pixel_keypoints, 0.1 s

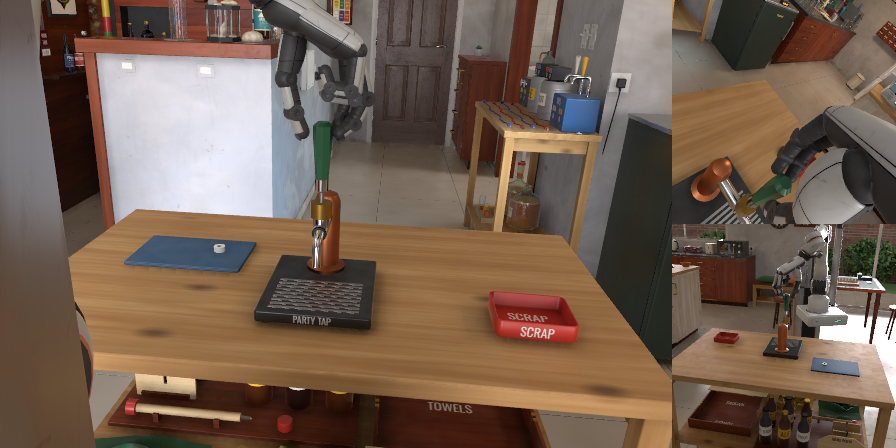R -23 -146 838, -4 94 35, 95 -8 32, 34, tips 22 39 176, 33 94 178, 9 94 178, -14 57 94, -30 55 85. Camera 443, 3 -94 -34

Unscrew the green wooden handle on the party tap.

R485228503467352513500354490t500500500m500499500r500500500l501500499
